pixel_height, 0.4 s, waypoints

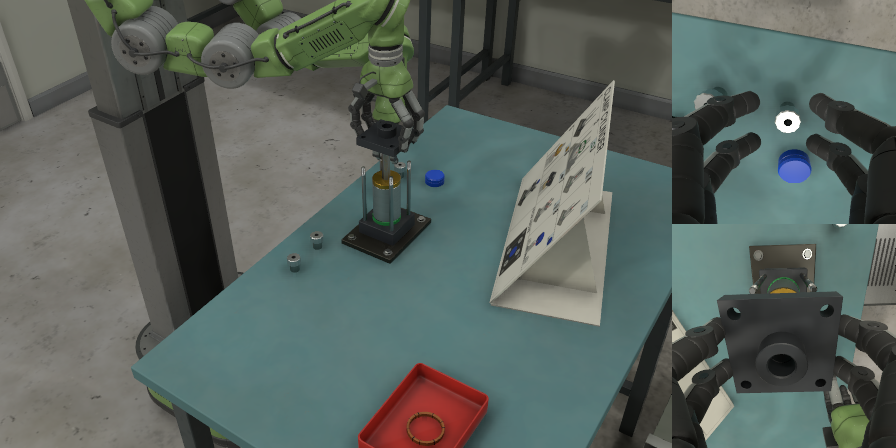R 58 696 1183, 0 100 0, -80 0 59, 78, tips 19 -48 147, 18 45 147, -18 45 147, -18 -48 146. L 83 867 1396, 0 100 0, 48 0 88, 37, tips 18 26 147, 18 -26 147, -18 -27 147, -18 27 146. Base. Camera 935, -3 61 79, 100 5 0

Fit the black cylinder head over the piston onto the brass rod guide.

R385132239500500500485t500525497i500459490m500458490r500544490 L391152058500487500500i500500500m500500500r500500500 B500500500
